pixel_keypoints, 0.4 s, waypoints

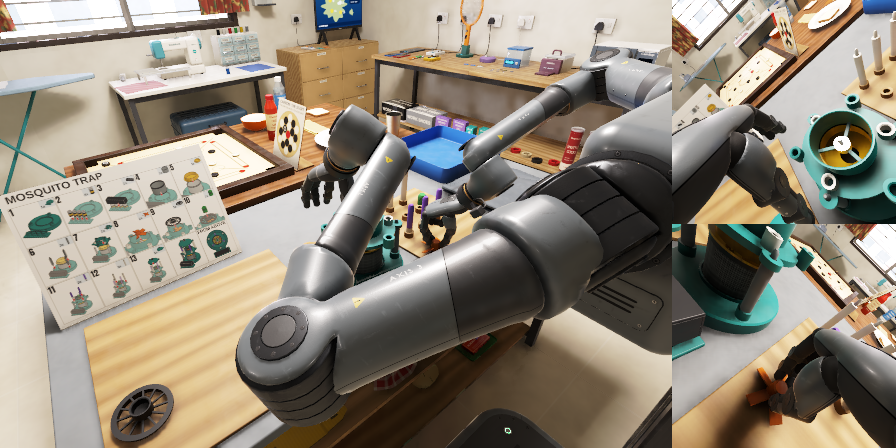R 255 41 933, 4 84 55, -83 -27 48, 16, tips 16 27 124, 25 61 125, 6 58 125, -13 40 67. L -1 -27 750, 5 84 54, 52 44 -73, 96, tips 17 14 121, 29 -104 124, 6 -108 124, -18 -108 121. Base. Camera 598, -4 -83 -55

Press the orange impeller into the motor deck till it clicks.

R606420450604488459596484451t502518495i499493497m500493496r500500495 L453427421471536420452490436t500500501i500498499m500500500r500501500 B500500500
